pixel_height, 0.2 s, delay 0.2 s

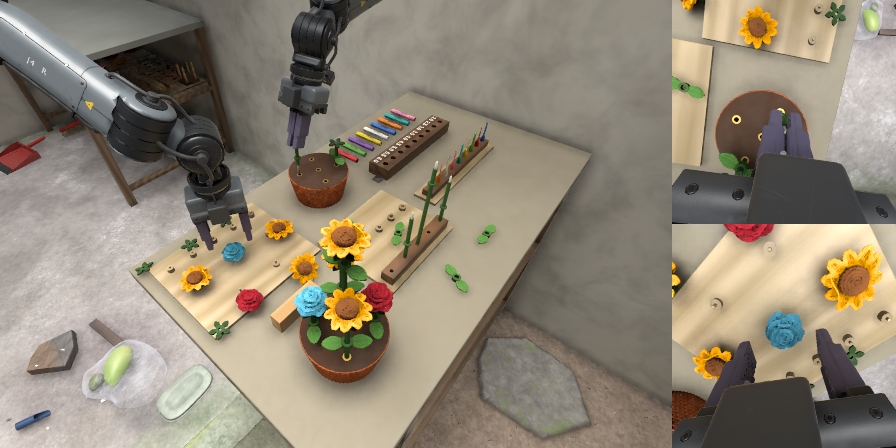R -216 523 488, 0 100 0, -95 0 -32, 63. L -92 439 688, -22 94 -26, -75 0 66, 6. Base. Camera 601, -1 71 70, 100 2 0

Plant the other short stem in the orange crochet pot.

R228236078 L296144152500500500494 B500500500
